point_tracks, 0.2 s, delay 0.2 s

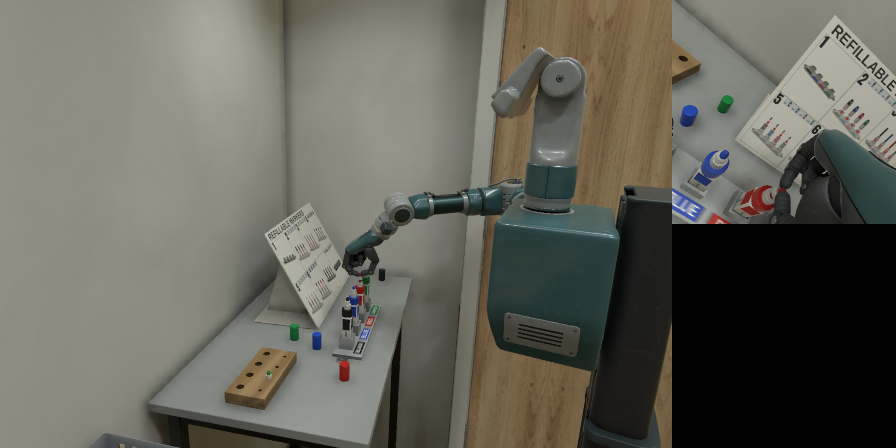R 65 147 1289, 2 96 27, -97 -5 24, 0, tips 18 35 106, 19 54 108, 7 45 63, -10 42 56, -22 42 51. Base. Camera 617, 1 -97 -26
0: (358.1, 234.6, 1.257)
1: (361.8, 276.2, 1.286)
2: (354.7, 275.6, 1.291)
3: (0.018, 0.035, 0.106)
4: (0.019, 0.054, 0.108)
5: (0.007, 0.045, 0.063)
6: (-0.010, 0.042, 0.056)
7: (-0.022, 0.042, 0.051)
base: (0.000, 0.000, 0.000)

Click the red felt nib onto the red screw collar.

0: (358.1, 239.8, 1.262)
1: (361.8, 281.1, 1.292)
2: (354.7, 280.6, 1.297)
3: (0.019, 0.041, 0.103)
4: (0.021, 0.046, 0.103)
